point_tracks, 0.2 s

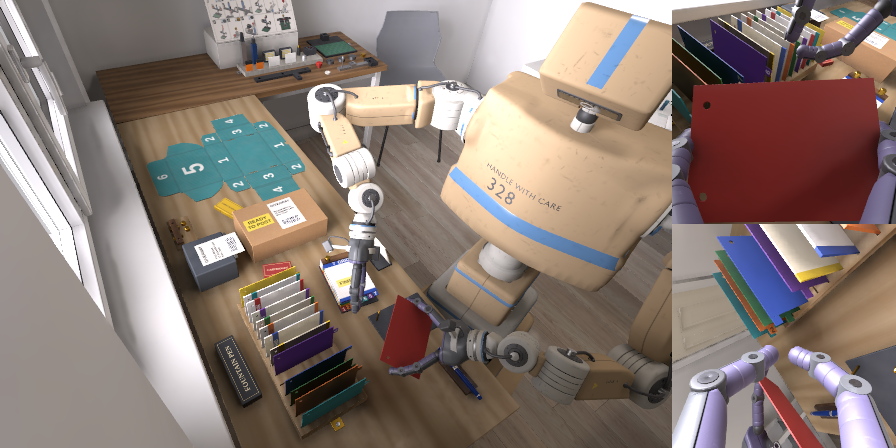R 46 178 872, -8 100 3, 23 -1 97, 8, tips 0 -13 146, 0 12 146. L 144 241 862, -82 3 57, 31 -81 49, 126, tips 0 80 142, 0 -80 142. Base. Camera 914, 7 -69 -72
0: (360.3, 249.7, 0.869)
1: (354.5, 305.1, 0.859)
2: (356.8, 302.5, 0.886)
3: (0.000, -0.013, 0.146)
4: (0.000, 0.012, 0.146)
10: (456.1, 341.5, 0.794)
11: (408.8, 303.2, 0.898)
12: (393.2, 366.9, 0.826)
13: (0.000, 0.080, 0.142)
14: (0.000, -0.080, 0.142)
base: (0.000, 0.000, 0.000)

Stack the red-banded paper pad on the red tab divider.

0: (357.3, 244.5, 0.873)
1: (347.9, 298.4, 0.875)
2: (348.0, 294.4, 0.903)
4: (0.000, 0.013, 0.146)
10: (457.7, 333.1, 0.810)
11: (420.6, 300.3, 0.935)
12: (396.1, 354.3, 0.856)
13: (0.000, 0.051, 0.150)
14: (0.000, -0.033, 0.150)
